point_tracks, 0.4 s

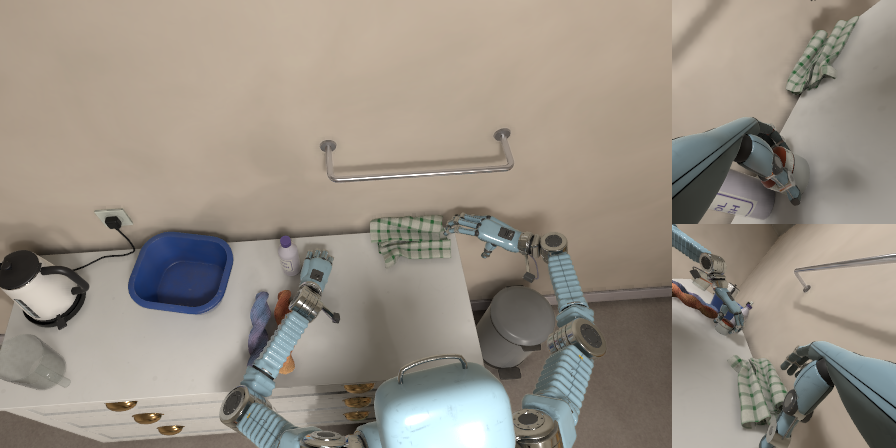R 388 55 1467, -28 35 89, -84 -55 -5, 108, tips 16 23 126, 25 155 127, 7 155 127, -11 156 122, -28 156 103. L -54 163 1509, -22 43 88, -30 82 -48, 61, tips 16 -51 129, 25 -127 128, 6 -130 128, -11 -125 123, -27 -127 106. Camera 2232, -2 -52 -86
0: (488.5, 227.7, 1.360)
1: (483.5, 253.2, 1.471)
2: (448.1, 229.7, 1.464)
3: (0.016, 0.023, 0.126)
4: (0.025, 0.155, 0.127)
5: (0.007, 0.155, 0.127)
6: (-0.011, 0.156, 0.122)
7: (-0.028, 0.156, 0.103)
10: (325.5, 262.3, 1.404)
11: (313.1, 288.2, 1.490)
12: (321.7, 265.0, 1.529)
13: (0.016, -0.051, 0.129)
14: (0.025, -0.127, 0.128)
15: (0.006, -0.130, 0.128)
16: (-0.011, -0.125, 0.123)
17: (-0.027, -0.127, 0.106)

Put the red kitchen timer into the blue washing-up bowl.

10: (325.8, 262.5, 1.382)
11: (314.0, 286.6, 1.471)
12: (321.1, 267.3, 1.503)
13: (0.016, -0.058, 0.129)
14: (0.024, -0.120, 0.128)
15: (0.006, -0.123, 0.127)
16: (-0.011, -0.124, 0.122)
